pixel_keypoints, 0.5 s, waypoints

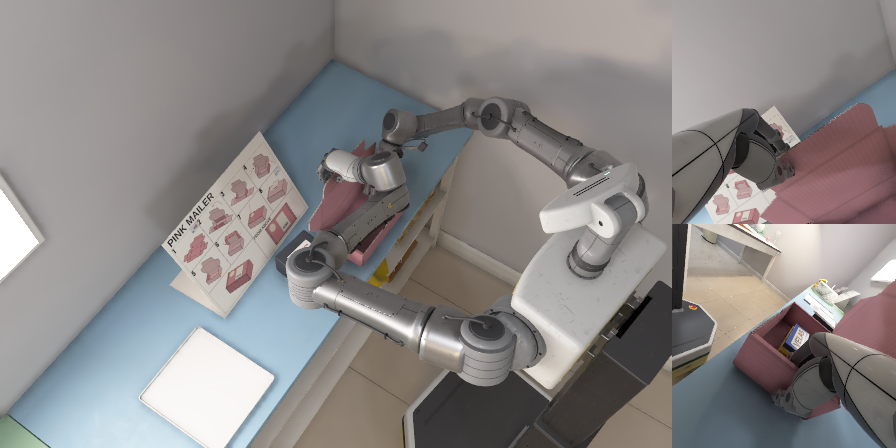R 131 -84 2076, -4 58 81, -49 70 -52, 5, tips 16 37 134, 25 58 135, 7 58 135, -11 55 132. L -5 -125 1829, -22 38 90, 80 60 -6, 0, tips 17 -41 134, 24 -56 134, 6 -56 136, -11 -57 132. Base. Camera 2527, 1 -53 -85

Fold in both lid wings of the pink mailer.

R546418500543454499542459501t494519493i498489496m500497498r500495498 L517407500502434500497426499t502481493i498507496m500507497r500504498 B500500500
